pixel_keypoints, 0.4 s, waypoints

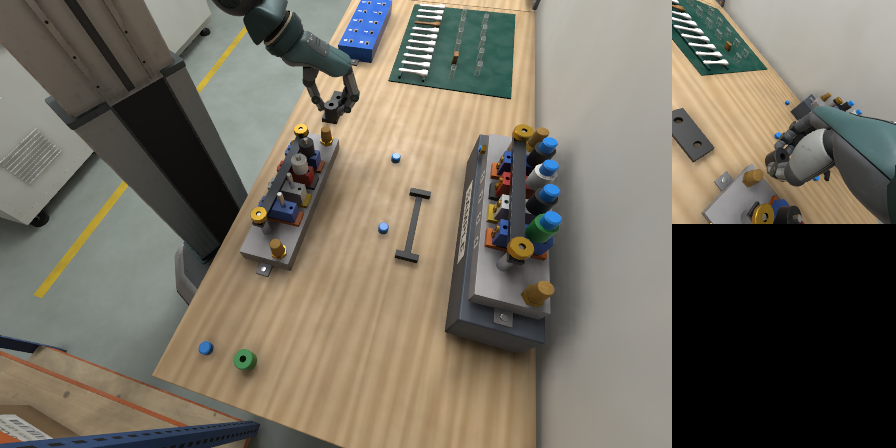R -8 -224 596, 6 50 86, 100 4 -9, 20, tips 15 28 124, 21 63 125, 3 64 125. Base. Camera 524, -5 -50 -86

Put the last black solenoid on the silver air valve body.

R448261337455360370468365364t501512497i500492498m500495498 B500500500
